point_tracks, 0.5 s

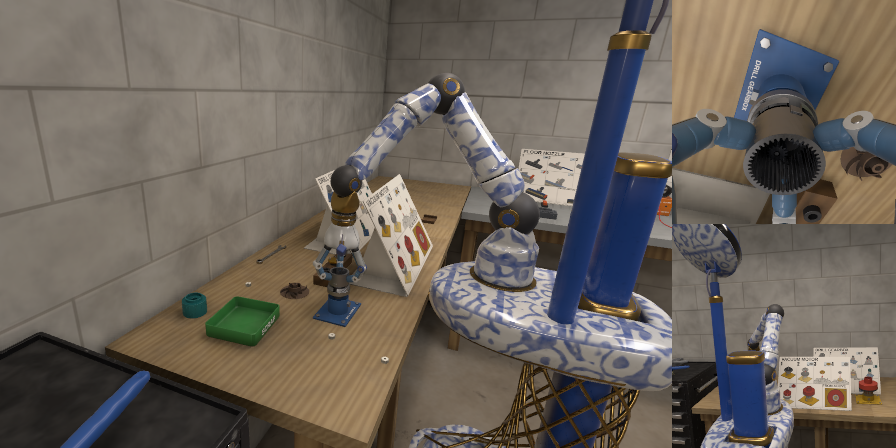R 8 135 1008, -6 93 35, -84 -24 48, 43, tips 0 -29 135, 25 15 134, -26 15 135. Base. Camera 1416, 3 -95 -32
0: (341.4, 232.5, 0.966)
1: (348.8, 279.9, 0.992)
2: (327.8, 272.4, 1.023)
3: (0.000, -0.029, 0.135)
4: (0.025, 0.015, 0.134)
5: (-0.026, 0.015, 0.135)
base: (0.000, 0.000, 0.000)

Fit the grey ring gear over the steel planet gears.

0: (338.6, 233.5, 0.967)
1: (345.7, 279.6, 0.997)
2: (329.6, 274.4, 1.021)
3: (0.000, -0.015, 0.128)
4: (0.009, 0.004, 0.125)
5: (-0.008, 0.004, 0.125)
